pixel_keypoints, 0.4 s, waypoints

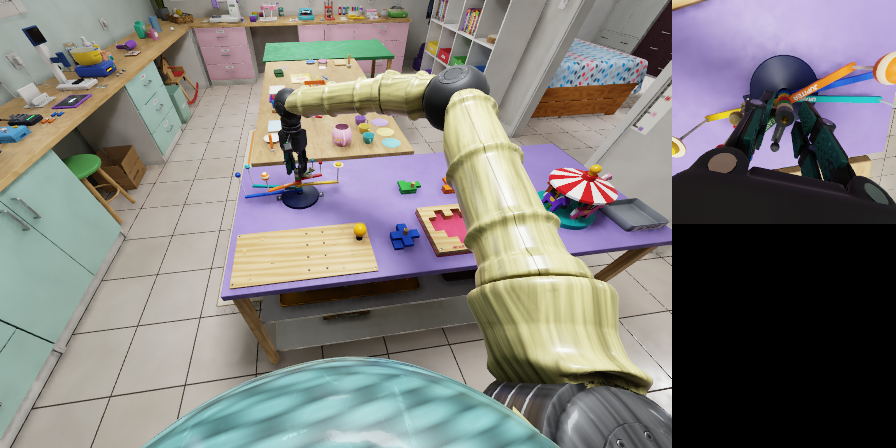R -144 -203 945, 0 68 73, -93 -27 25, 34. Base. Camera 679, 0 -68 -73

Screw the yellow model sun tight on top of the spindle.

R455349449 B500500500
